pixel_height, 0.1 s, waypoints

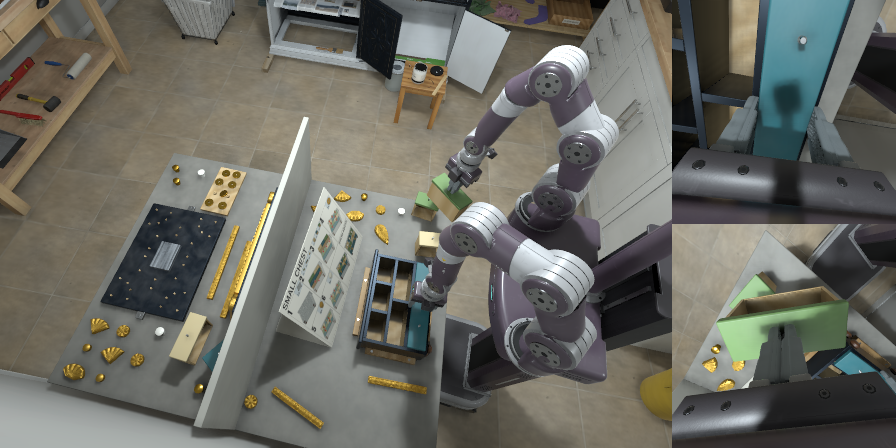R 409 993 698, -1 100 0, 58 1 -82, 5. L 302 1150 360, -1 100 0, 98 1 -21, 56. Base. Camera 1255, 2 87 49, 100 -3 0

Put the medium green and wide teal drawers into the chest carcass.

R453187262499501500495 L420303104500500499517 B501501500
